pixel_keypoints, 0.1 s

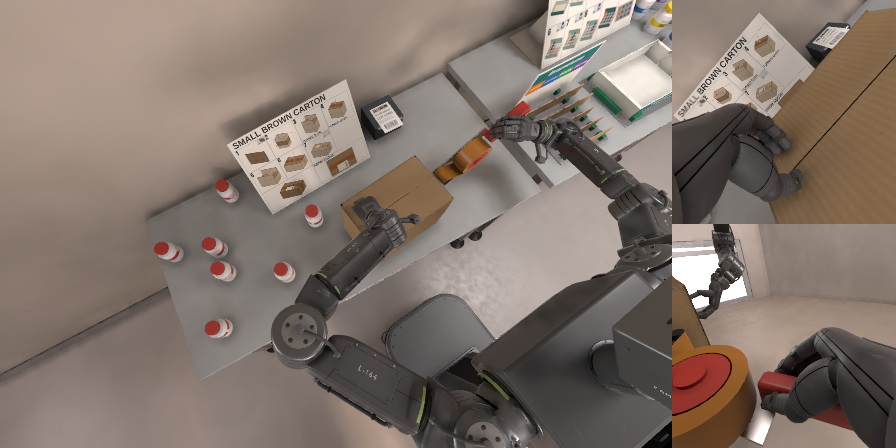R 462 -260 928, -90 -7 44, -44 7 -89, 16, tips 14 22 105, 18 50 105, 4 50 104, -10 50 102, -23 49 92. L 98 -23 891, 7 31 95, 40 86 -31, 26, tips 13 -23 103, 17 -60 104, 4 -63 104, -11 -67 103, -23 -69 92. Base. Camera 1061, -8 -32 -95

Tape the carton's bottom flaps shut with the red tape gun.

R703363500655367492655364507t504539480i499482492m500490495r501497499l500498499 L535463508538502504529475509t499510502i500494501m500497501r500500500l500500500 B500500500
